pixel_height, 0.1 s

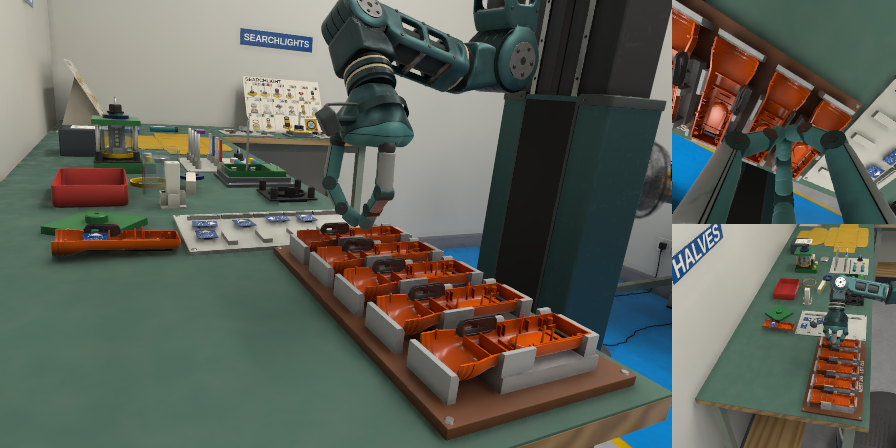R 46 151 581, 0 100 0, -42 0 91, 0, tips 0 -7 151, 8 5 150, -8 5 150. Base. Camera 225, 2 27 96, 100 -8 0

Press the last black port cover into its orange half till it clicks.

R361224064500500500499t500504498i498499499m502498499
